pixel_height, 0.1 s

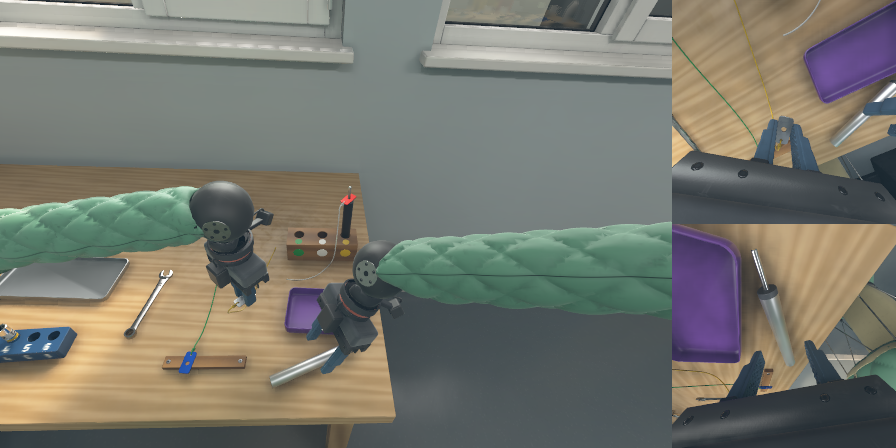R 1 551 257, -42 88 -21, 44 0 -90, 56. L -147 505 340, 1 100 1, 75 0 -66, 20. Camera 605, 3 68 73, 100 -5 0

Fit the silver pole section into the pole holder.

R318352047500500500500 L244293101500500500481
